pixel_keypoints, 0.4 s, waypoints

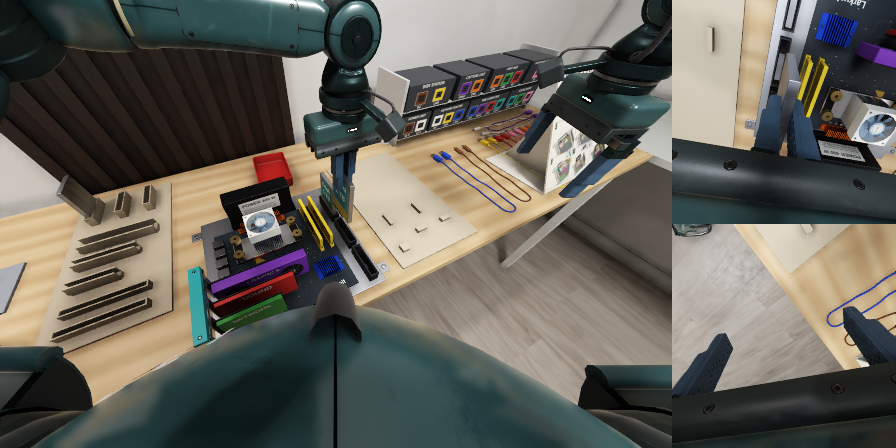R 356 -97 377, 0 64 77, -3 -77 64, 110. L 12 -79 408, 0 65 76, -90 34 -29, 8. Base. Head 0 50. Camera 427, 0 -64 -77

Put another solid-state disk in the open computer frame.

R776295502737451499685382501 L512376592504461578513457570 B500500500
